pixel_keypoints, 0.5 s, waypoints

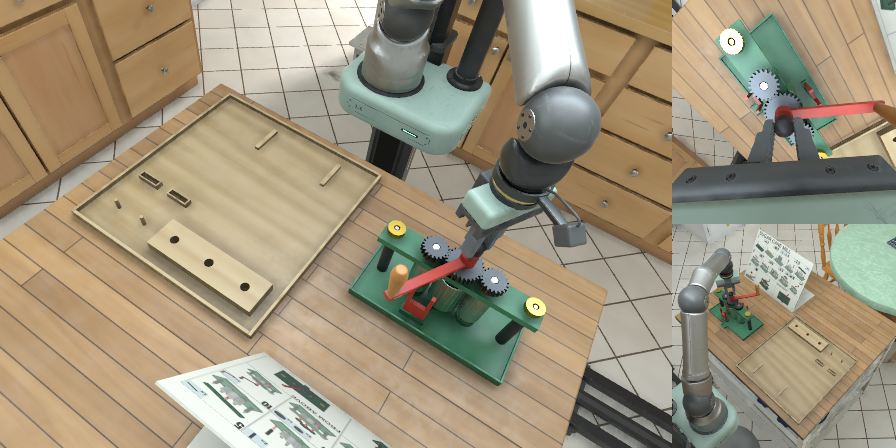R 203 29 639, -11 58 81, -88 32 -35, 23. Base. Camera 718, 10 -58 -81

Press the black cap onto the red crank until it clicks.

R672453516643528507632535520 B500500500
